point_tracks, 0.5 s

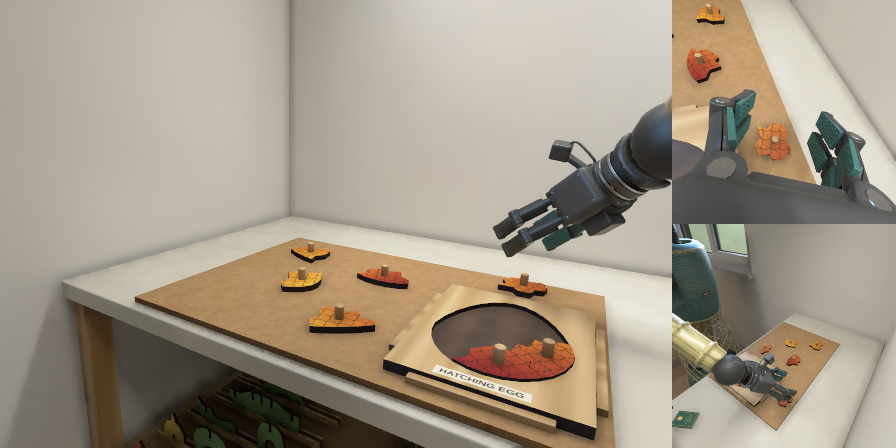R 296 18 652, -36 48 80, 89 -8 44, 79. Camera 256, 3 -97 -23
0: (592.7, 193.0, 0.556)
1: (504.1, 237.9, 0.630)
2: (548.4, 232.2, 0.674)

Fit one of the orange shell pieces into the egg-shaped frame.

0: (590.4, 198.4, 0.558)
1: (509.5, 242.2, 0.638)
2: (541.2, 237.8, 0.669)
